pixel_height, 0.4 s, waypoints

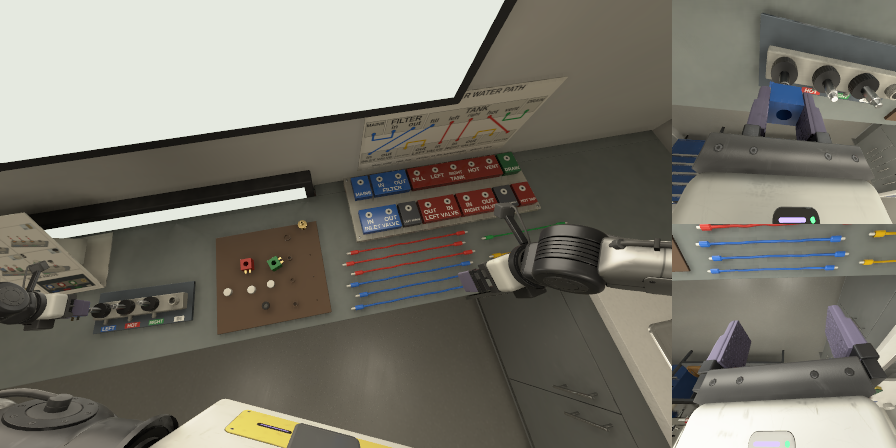R 307 506 93, -4 100 8, 94 1 33, 94. L -691 705 32, 0 100 0, 99 0 14, 33. Base. Head 12 69. Camera 838, 0 93 36, 100 0 0

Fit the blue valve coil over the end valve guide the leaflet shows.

L077308122500500500467 B500500500
